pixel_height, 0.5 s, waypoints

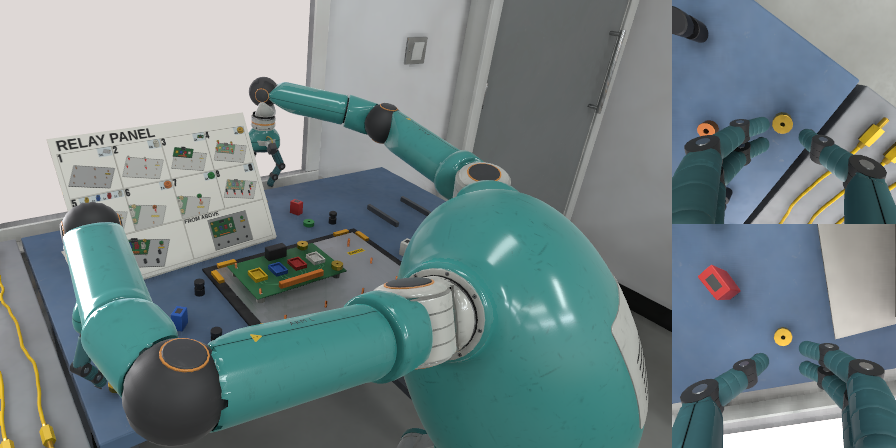R -150 559 1292, -1 100 -1, -88 -1 -47, 30, tips 0 -24 145, 12 23 146, -12 23 147. L -287 581 609, 0 100 1, -42 0 -91, 29, tips 0 24 145, 12 -23 146, -12 -22 146. Base. Camera 623, 4 46 89, 100 -8 0

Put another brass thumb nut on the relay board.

R261181064t500500500i500499500m500500500 L114381017500500500499t500500500i500499500m500500500 B500500500
